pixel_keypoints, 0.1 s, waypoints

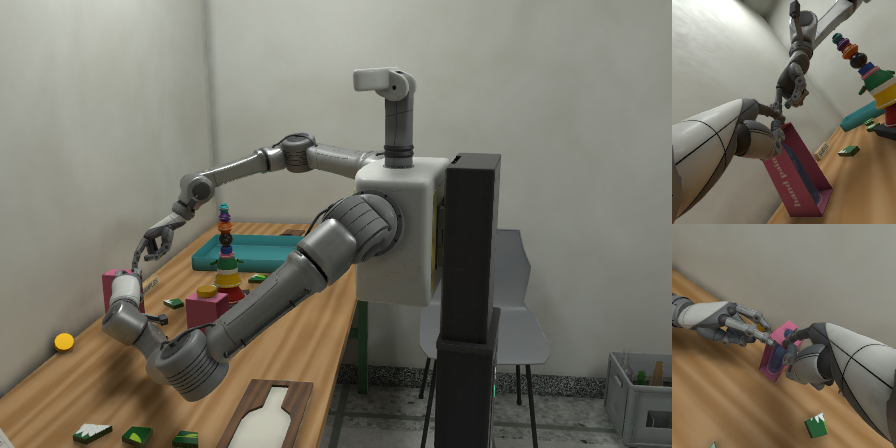R -468 115 1708, 8 100 -3, -99 7 -9, 0, tips 27 85 102, 31 119 131, 5 44 70, -11 40 64. L -517 190 1637, -20 35 91, 18 93 -32, 0, tips 27 -86 102, 31 -119 131, 5 -44 70, -11 -96 131. Base. Camera 1494, -1 -97 -26

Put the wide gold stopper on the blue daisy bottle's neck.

R323496500330562500322563500t500500500i499500500m501500500r500500500 L293593492298619492297604494t500500500i500500500m500500500r500501500 B500500500
